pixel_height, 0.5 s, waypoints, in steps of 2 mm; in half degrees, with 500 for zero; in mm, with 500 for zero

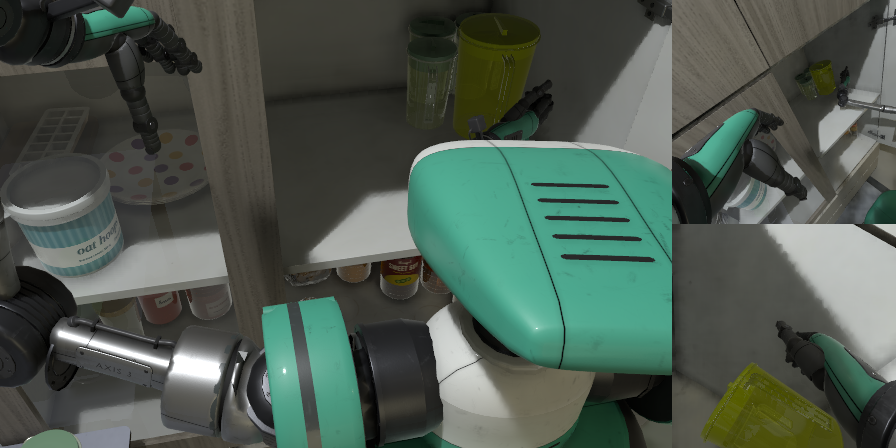R 358 570 1043, 12 -27 96, 98 -11 -16, 0, tips 64 96 80, 23 66 97, 5 69 102, -12 64 97, -30 58 84. L -176 297 532, 27 95 18, -18 24 -95, 96, tips 15 12 123, 21 -106 124, 4 -106 125, -13 -107 122, -28 -104 102. Camera 1884, -1 66 75, 100 1 0

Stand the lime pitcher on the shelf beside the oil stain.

R505076654500506497500t501500500i500499499m500498499r500499499l500499499 L170099794500500500500
